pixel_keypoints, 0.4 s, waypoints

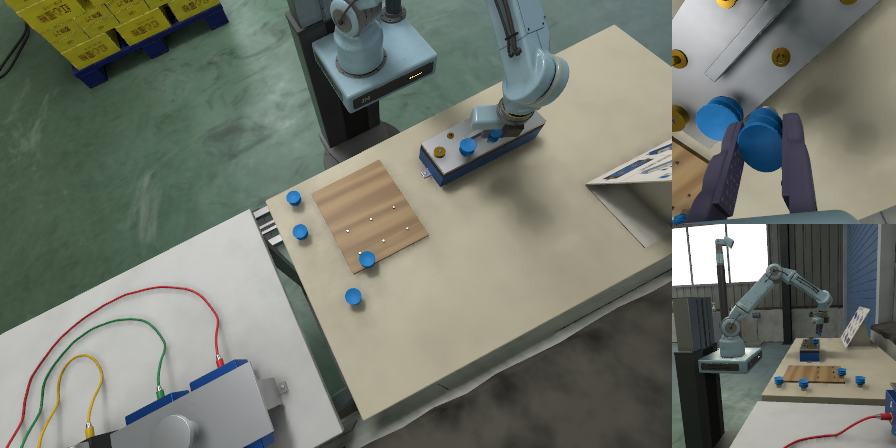R 382 -212 771, 17 22 96, 98 1 -17, 27. Base. Camera 837, -15 -37 -92

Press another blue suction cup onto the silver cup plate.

R683314544655358537674357539 B500500500
